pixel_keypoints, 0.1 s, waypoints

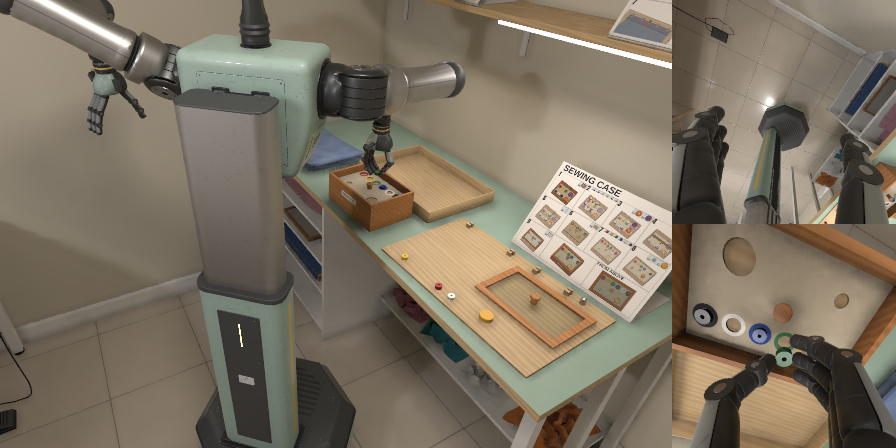R 150 -195 1683, -2 82 57, -84 -33 44, 17, tips 0 -18 145, 23 16 146, 0 17 147, -23 16 146. L -651 -311 1408, -2 82 57, 65 -42 63, 126, tips 0 76 145, 23 -74 147, 0 -74 147, -23 -74 147. Base. Camera 917, 2 -83 -56

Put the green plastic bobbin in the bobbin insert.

R543373502543421504538418500t500502499i500500500m500496499r500500500 L273285500306334500260355500 B500500500
